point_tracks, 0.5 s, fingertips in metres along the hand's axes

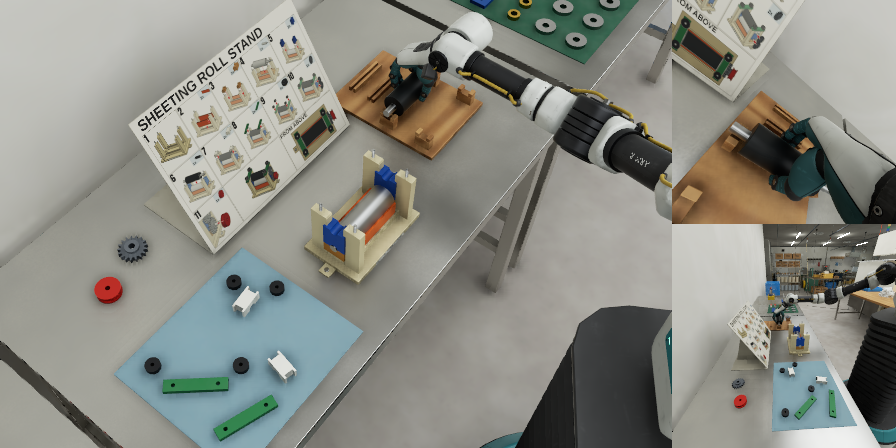R 160 -285 1645, 1 57 82, -79 -50 36, 40, tips 15 19 124, 25 74 125, 6 74 125, -10 42 56, -22 42 51. Base. Camera 1233, 0 -57 -82
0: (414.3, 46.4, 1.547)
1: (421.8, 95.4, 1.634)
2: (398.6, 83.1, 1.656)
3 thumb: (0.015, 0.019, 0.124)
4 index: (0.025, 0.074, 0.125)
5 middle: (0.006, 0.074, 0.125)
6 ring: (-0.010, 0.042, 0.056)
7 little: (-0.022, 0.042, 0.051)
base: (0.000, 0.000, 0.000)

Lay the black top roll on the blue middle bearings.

0: (412.5, 34.3, 1.484)
1: (417.3, 84.3, 1.575)
2: (399.2, 74.7, 1.591)
3 thumb: (0.019, 0.061, 0.108)
4 index: (0.022, 0.050, 0.118)
5 middle: (0.005, 0.054, 0.118)
6 ring: (-0.011, 0.043, 0.056)
7 little: (-0.021, 0.041, 0.051)
